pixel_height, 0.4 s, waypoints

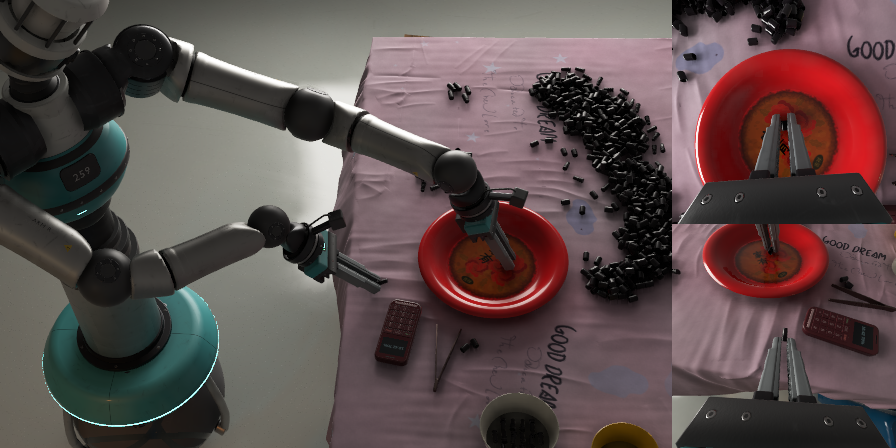R -33 1488 1123, 71 71 0, 0 1 -100, 8. L 203 1491 1165, 41 91 -9, -21 0 -98, 9. Camera 1510, -5 76 65, 100 6 0

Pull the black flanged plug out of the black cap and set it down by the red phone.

R371285013500500500492 L507258019500500500491
